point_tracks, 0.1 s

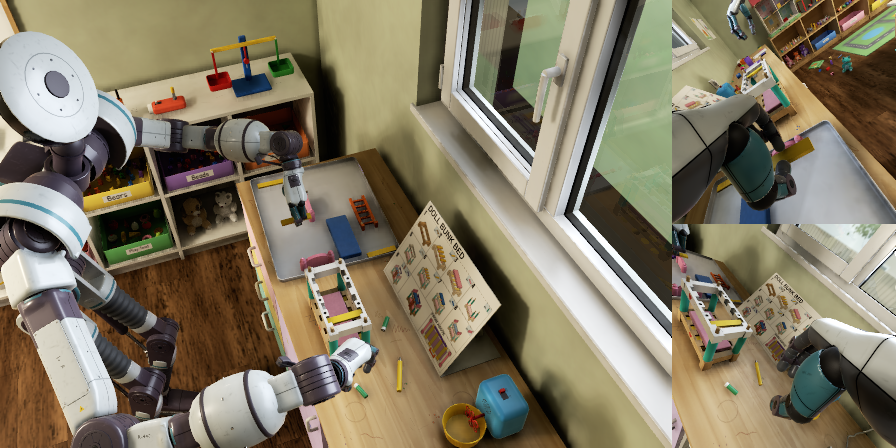R 44 354 1462, 14 60 79, 61 -68 41, 40, tips 22 28 153, 33 88 154, 9 88 154. L -127 -12 2031, 7 78 63, -30 -58 76, 7, tips 24 -38 133, 27 -75 135, 9 -56 79. Base. Camera 1564, -5 -70 -71
0: (347.7, 351.4, 1.367)
1: (346.2, 384.0, 1.449)
2: (361.4, 364.2, 1.474)
3: (0.022, 0.028, 0.153)
4: (0.033, 0.088, 0.154)
5: (0.009, 0.088, 0.154)
10: (291.7, 189.4, 1.956)
11: (295.0, 216.9, 2.042)
12: (297.1, 221.7, 2.021)
13: (0.024, -0.038, 0.133)
14: (0.027, -0.075, 0.135)
15: (0.009, -0.056, 0.079)
base: (0.000, 0.000, 0.000)

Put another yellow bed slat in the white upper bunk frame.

0: (347.5, 351.5, 1.367)
1: (346.1, 384.1, 1.449)
2: (361.3, 364.2, 1.474)
3: (0.021, 0.028, 0.153)
10: (297.1, 195.4, 1.906)
11: (300.5, 224.0, 1.989)
12: (302.1, 227.7, 1.974)
13: (0.025, -0.044, 0.130)
14: (0.027, -0.068, 0.132)
15: (0.009, -0.055, 0.080)
